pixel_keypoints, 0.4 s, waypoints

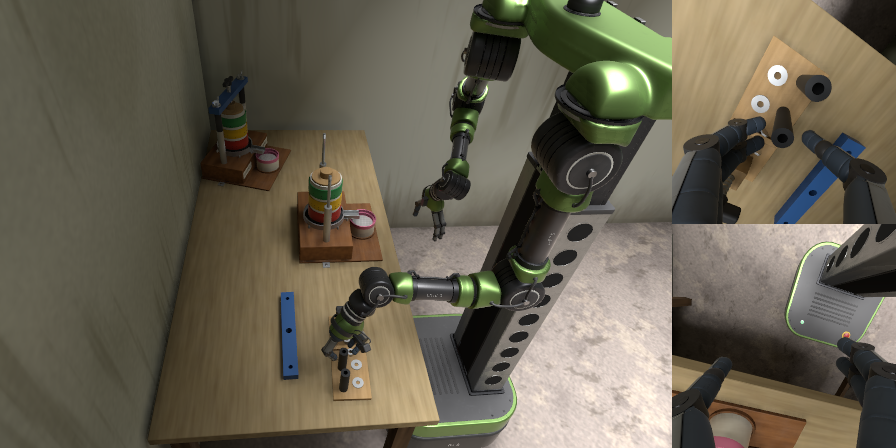R 318 1 1590, -6 73 68, 46 62 -63, 115, tips 0 -67 145, 12 65 147, -12 65 147. L 20 332 1181, -6 73 68, -86 31 -41, 39, tips 0 28 145, 12 -28 147, -12 -28 146. Base. Camera 1135, 6 -73 -68

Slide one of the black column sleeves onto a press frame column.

R596460500577481502601518498t500500500i500500500m500500500 L510650504496698503517682505t500502500i500499500m500499500 B500500500
